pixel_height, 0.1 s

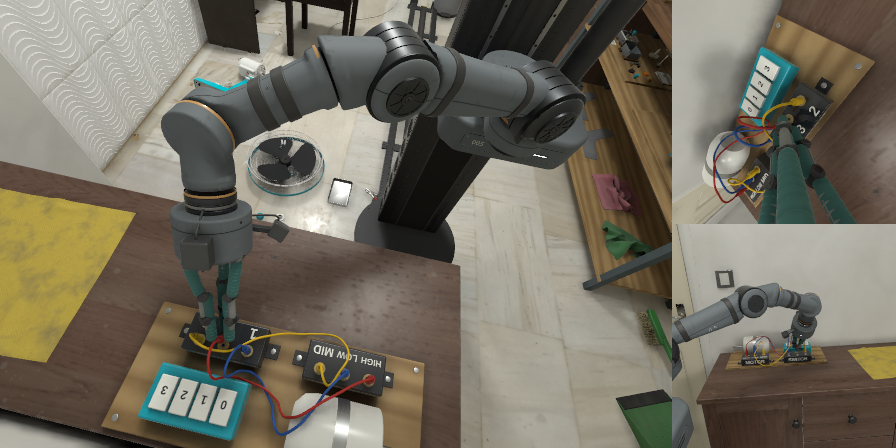R -131 509 108, 0 80 -60, -86 31 40, 14. Camera 594, 8 85 51, 100 -9 0

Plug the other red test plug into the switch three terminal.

R222329078500500500486
